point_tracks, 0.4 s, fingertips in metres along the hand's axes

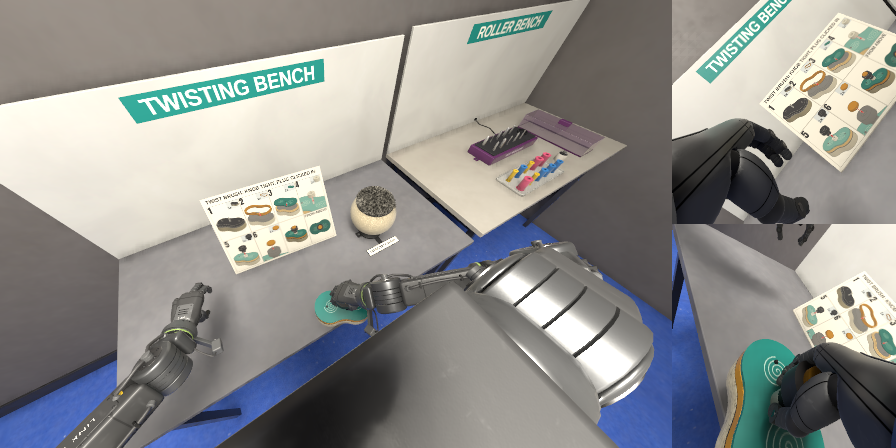R 25 241 658, 0 61 79, -90 -35 27, 21, tips 13 30 103, 18 64 105, 3 63 104, -11 66 102, -23 70 92. L -345 208 597, -17 24 96, 16 96 -21, 41, tips 12 -12 104, 20 -66 106, 5 -67 105, -8 -34 55, -18 -33 50. Base. Head -31 52. Camera 790, 0 -61 -79
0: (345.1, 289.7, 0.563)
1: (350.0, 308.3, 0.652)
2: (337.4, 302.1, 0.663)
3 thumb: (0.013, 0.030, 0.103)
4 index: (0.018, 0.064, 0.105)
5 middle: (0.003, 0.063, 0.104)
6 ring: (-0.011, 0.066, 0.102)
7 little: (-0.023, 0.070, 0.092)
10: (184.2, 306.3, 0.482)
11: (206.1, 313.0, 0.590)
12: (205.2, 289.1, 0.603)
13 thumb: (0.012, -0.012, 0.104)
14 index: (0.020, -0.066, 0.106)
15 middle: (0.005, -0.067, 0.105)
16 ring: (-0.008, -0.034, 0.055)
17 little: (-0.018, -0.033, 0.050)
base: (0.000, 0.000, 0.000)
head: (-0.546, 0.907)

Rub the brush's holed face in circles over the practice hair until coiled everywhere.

0: (344.5, 289.9, 0.561)
1: (347.2, 307.3, 0.653)
2: (339.3, 303.4, 0.660)
3 thumb: (0.014, 0.058, 0.089)
4 index: (0.018, 0.059, 0.106)
5 middle: (0.004, 0.053, 0.101)
6 ring: (-0.011, 0.068, 0.102)
10: (183.3, 306.8, 0.481)
11: (205.5, 313.4, 0.590)
12: (204.6, 289.4, 0.603)
17 little: (-0.017, -0.033, 0.049)
base: (0.000, -0.005, 0.000)
head: (-0.545, 0.907)
